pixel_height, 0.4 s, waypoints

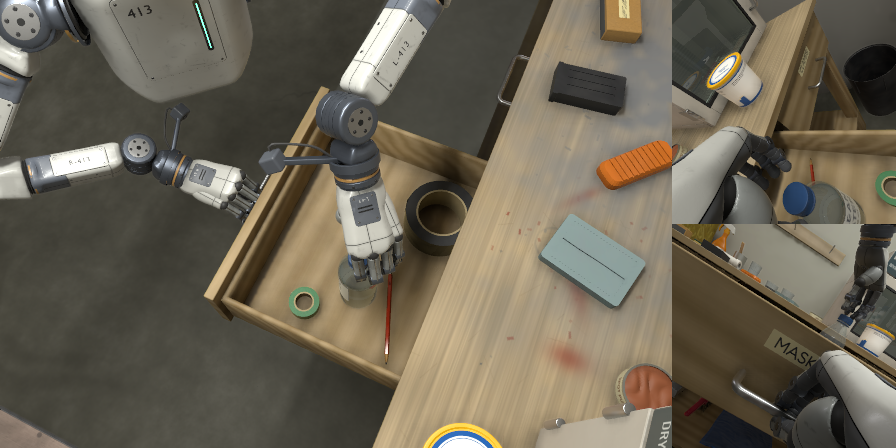R -174 957 458, 55 83 -9, 76 -55 -34, 0, tips 15 41 123, 21 54 126, 4 51 124, -12 51 122, -28 58 110. L 10 782 285, 0 100 0, -26 0 96, 51, tips 15 -14 125, 22 -78 126, 5 -80 126, -12 -73 122, -29 -78 110. Camera 985, -3 92 39, 100 3 0

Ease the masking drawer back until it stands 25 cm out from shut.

R270204029500501500500t504528486i498480491m501494497r501494498l501496498 L366224237500500500545t500527499i500472499m500474499r500467500l501476493
